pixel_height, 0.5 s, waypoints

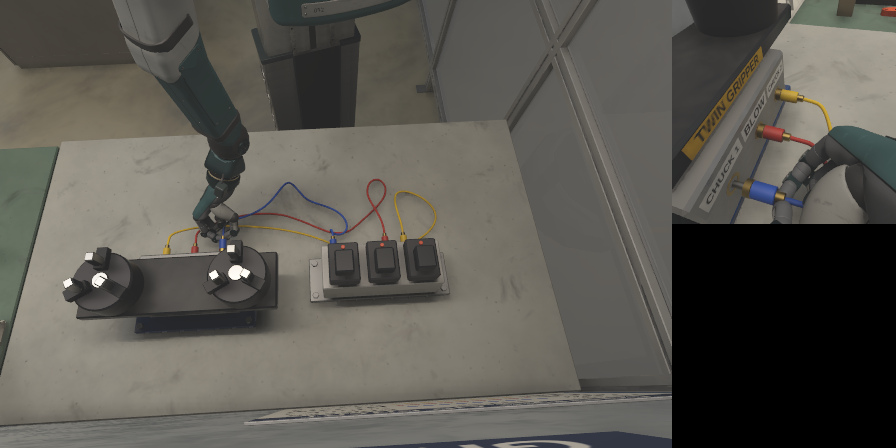R -244 807 306, 34 75 -57, -92 40 -2, 0, tips 17 38 105, 19 52 108, 7 45 63. Base. Camera 844, -1 92 39, 100 1 0

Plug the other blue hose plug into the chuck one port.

R225245040500499501500t503519488i504480486m500500500 B500500500
